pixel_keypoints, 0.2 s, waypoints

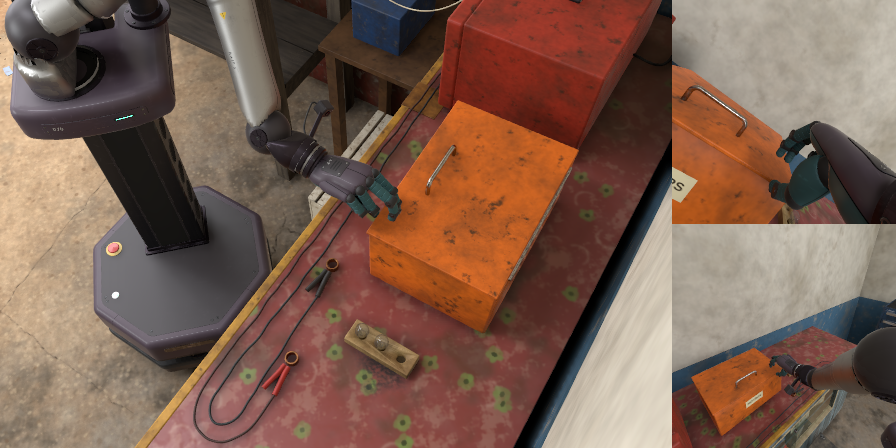R 81 -23 1138, 56 68 47, 63 2 -77, 32, tips 15 22 124, 23 69 125, 6 69 125, -10 40 66, -22 39 60. Camera 1137, -5 -52 -85

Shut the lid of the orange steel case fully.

R503401507532477504551477507t500503500i500500500m500500500r500500499l500500500
